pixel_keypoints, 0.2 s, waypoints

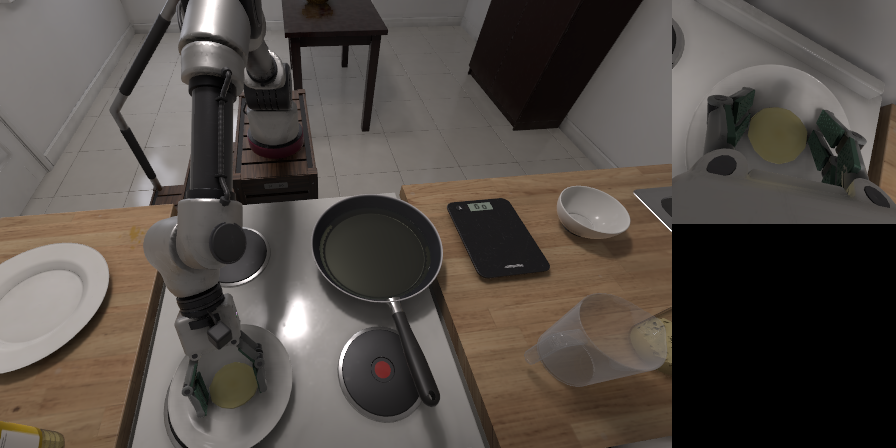R -167 263 512, 22 95 21, -93 27 -25, 81. Camera 609, 3 -62 -78

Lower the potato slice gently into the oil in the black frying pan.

R372642494424724493365759497
